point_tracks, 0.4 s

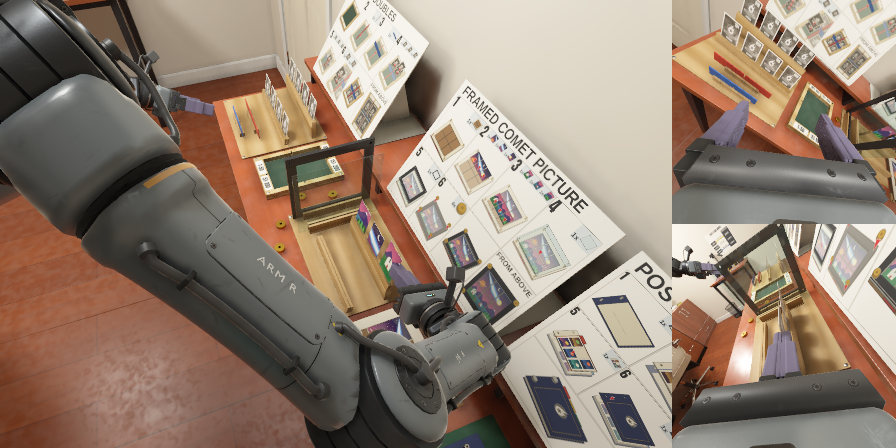R 123 96 812, -37 -48 79, 92 -5 40, 0. L -351 -306 1059, 76 4 65, 59 35 -72, 94. Base. Camera 807, -1 -62 -78
0: (429.9, 310.1, 0.717)
1: (392.1, 271.6, 0.808)
2: (400.6, 270.6, 0.816)
10: (152.2, 94.6, 0.982)
11: (208.6, 109.0, 1.018)
12: (193.1, 102.7, 1.100)
base: (0.000, 0.000, 0.000)

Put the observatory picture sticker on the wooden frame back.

0: (417.4, 320.3, 0.686)
1: (384.0, 283.3, 0.788)
2: (392.1, 286.0, 0.796)
10: (152.1, 94.6, 0.982)
11: (208.5, 109.1, 1.018)
12: (193.0, 102.7, 1.100)
